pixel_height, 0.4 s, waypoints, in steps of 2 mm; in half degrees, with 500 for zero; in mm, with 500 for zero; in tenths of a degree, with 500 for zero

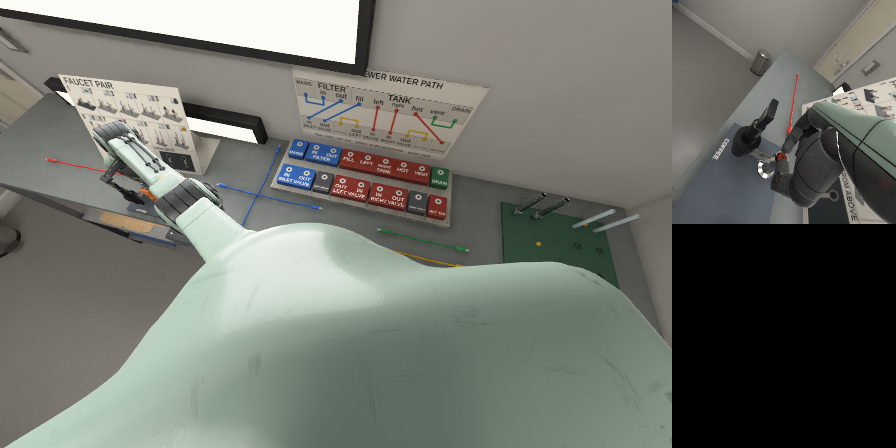R -689 668 467, -1 100 0, -93 -1 37, 3, tips 22 38 129, 24 69 131, 8 52 85, -13 49 75. Base. Camera 1641, 0 91 41, 100 0 0

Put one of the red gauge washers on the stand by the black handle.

R142180486500500500501t500499500i500501500r500500500
